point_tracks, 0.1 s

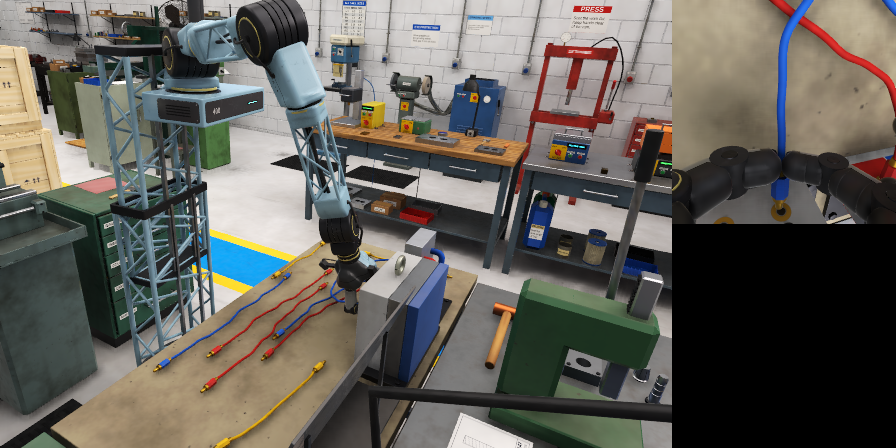R 82 224 1244, 27 79 56, 47 -61 64, 0, tips 0 -14 159, 30 95 176, 0 8 161, -30 95 176. Base. Camera 746, 5 -92 -40
0: (353.9, 271.7, 1.177)
1: (362.7, 305.3, 1.237)
2: (365.8, 300.1, 1.250)
3: (0.000, -0.014, 0.159)
4: (0.030, 0.095, 0.176)
5: (0.000, 0.008, 0.161)
6: (-0.030, 0.095, 0.176)
base: (0.000, 0.000, 0.000)

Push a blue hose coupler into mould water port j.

0: (356.1, 271.8, 1.175)
1: (364.8, 305.5, 1.235)
2: (367.8, 300.4, 1.248)
3: (0.000, -0.009, 0.155)
5: (0.000, 0.000, 0.156)
6: (-0.030, 0.094, 0.176)
